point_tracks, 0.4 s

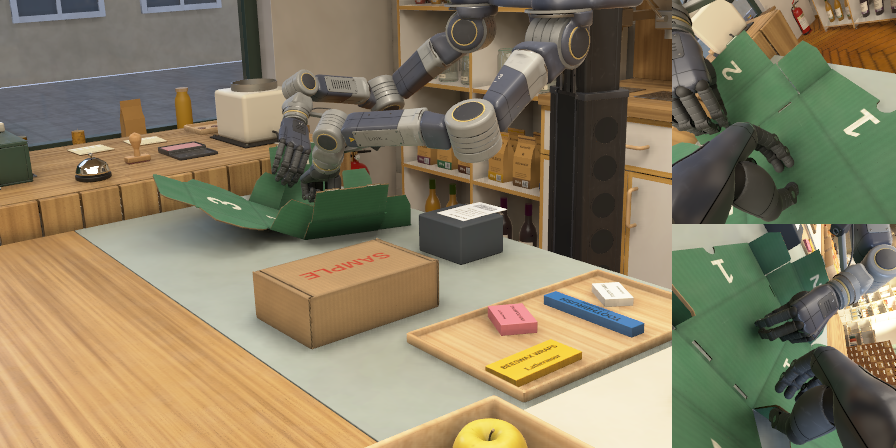R -112 -103 2000, -36 92 13, 32 25 -91, 19, tips 15 30 124, 21 64 125, 4 64 125, -13 64 122, -27 66 109. L -15 -22 1909, 5 95 30, 28 27 -92, 19, tips 16 -32 123, 24 -64 125, 6 -66 124, -10 -40 64, -21 -39 58. Base. Camera 1338, -5 -96 -28
0: (305.1, 129.6, 1.984)
1: (284.1, 176.6, 2.018)
2: (288.5, 180.1, 1.982)
3: (0.015, 0.030, 0.124)
4: (0.021, 0.064, 0.125)
5: (0.004, 0.064, 0.125)
6: (-0.013, 0.064, 0.122)
7: (-0.027, 0.066, 0.109)
10: (325.5, 159.9, 1.873)
11: (330.6, 215.5, 1.891)
12: (325.8, 210.9, 1.927)
13: (0.016, -0.032, 0.123)
14: (0.024, -0.064, 0.125)
15: (0.006, -0.066, 0.124)
16: (-0.010, -0.040, 0.064)
17: (-0.021, -0.039, 0.058)
base: (0.000, 0.000, 0.000)

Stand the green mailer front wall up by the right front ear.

0: (325.6, 112.5, 1.988)
1: (300.0, 157.6, 2.021)
2: (304.6, 161.3, 1.983)
3: (0.015, 0.028, 0.124)
4: (0.021, 0.066, 0.125)
5: (0.004, 0.065, 0.125)
6: (-0.013, 0.066, 0.122)
7: (-0.028, 0.068, 0.109)
10: (326.0, 166.8, 1.876)
11: (331.6, 222.7, 1.890)
12: (326.1, 217.5, 1.931)
13: (0.015, -0.028, 0.125)
14: (0.024, -0.066, 0.125)
15: (0.006, -0.067, 0.125)
17: (-0.021, -0.039, 0.057)
